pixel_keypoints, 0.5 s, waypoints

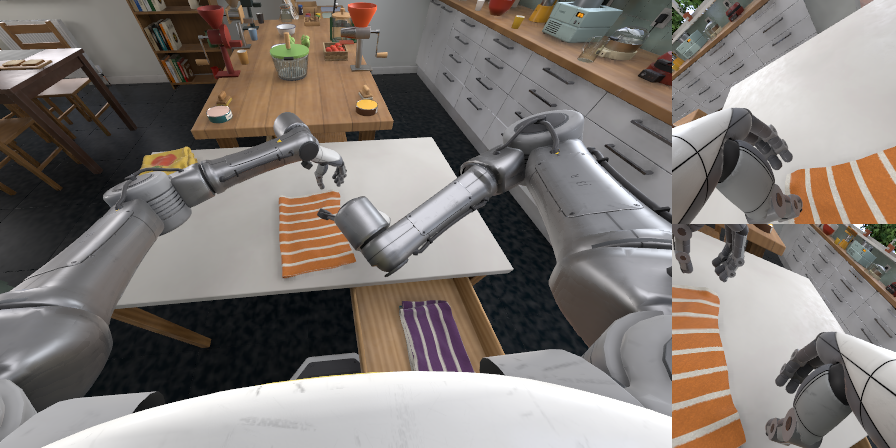R 82 45 632, -5 61 79, 57 -63 52, 40, tips 14 23 134, 25 79 136, 7 79 135, -11 79 132. L -20 -137 762, -5 60 80, -89 33 -30, 40, tips 14 -23 134, 25 -79 135, 6 -79 136, -12 -79 132. Base. Camera 1413, 0 -60 -80

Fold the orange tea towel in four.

R530466525524518525524497522t500500500i500500500m500500500r500500500 L460416427460472422473451449t500500500i500500500m500501500r500501500 B500500500
